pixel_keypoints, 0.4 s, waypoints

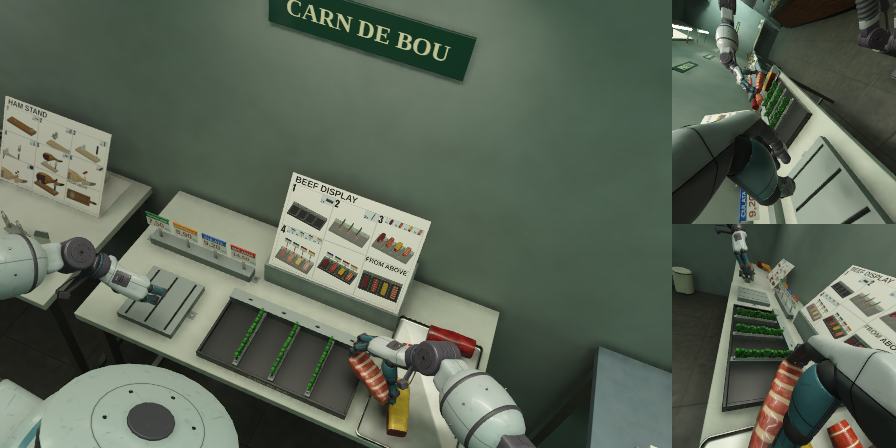R 95 399 1501, -26 71 66, -58 -66 48, 119, tips 23 -27 145, 30 137 149, 6 136 151. L -522 188 1568, 9 24 97, -92 -34 17, 23, tips 21 -36 153, 30 -79 154, 6 -79 155. Base. Camera 1492, 11 -66 -75

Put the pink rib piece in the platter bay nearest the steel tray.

R540680499534751497517681507t497503501i499491503m500493501 L293590499305594500320604499t500500500 B500500500
